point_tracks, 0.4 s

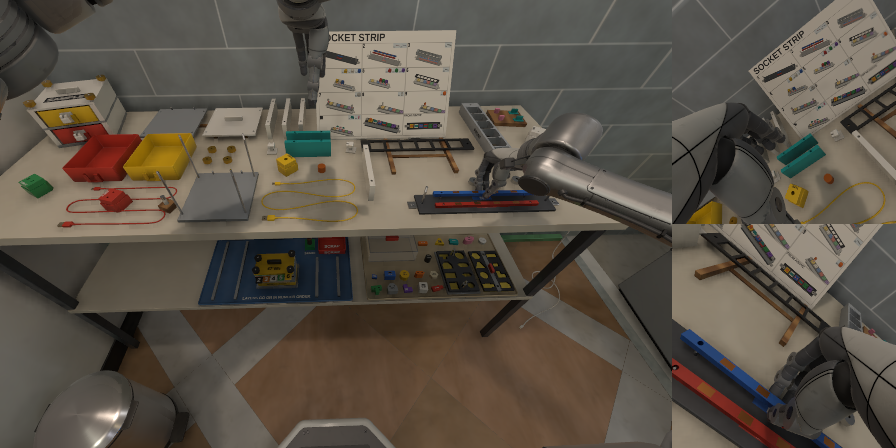R 377 -86 716, 1 67 74, -9 -74 67, 6, tips 17 39 135, 26 62 135, 7 60 135, -11 47 60. L -37 -270 542, 0 66 75, 3 75 -66, 104, tips 9 10 133, 25 -112 135, 7 -113 135, -11 -113 131. Base. Camera 1368, 0 -66 -75
0: (504.9, 147.9, 0.627)
1: (486.5, 192.4, 0.708)
2: (482.0, 185.6, 0.725)
3: (0.017, 0.039, 0.135)
4: (0.026, 0.062, 0.135)
5: (0.007, 0.060, 0.135)
6: (-0.011, 0.047, 0.060)
10: (312.1, 4.3, 0.452)
11: (315.4, 96.8, 0.502)
12: (316.3, 69.3, 0.583)
13: (0.009, 0.010, 0.133)
14: (0.025, -0.112, 0.135)
15: (0.007, -0.113, 0.135)
16: (-0.011, -0.113, 0.131)
base: (0.000, 0.000, 0.000)

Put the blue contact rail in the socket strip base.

0: (504.0, 149.8, 0.631)
1: (485.3, 193.1, 0.713)
2: (481.9, 187.8, 0.727)
3: (0.015, 0.057, 0.129)
4: (0.025, 0.056, 0.133)
5: (0.006, 0.049, 0.130)
10: (312.3, 4.1, 0.452)
11: (315.5, 96.7, 0.501)
12: (316.4, 69.3, 0.583)
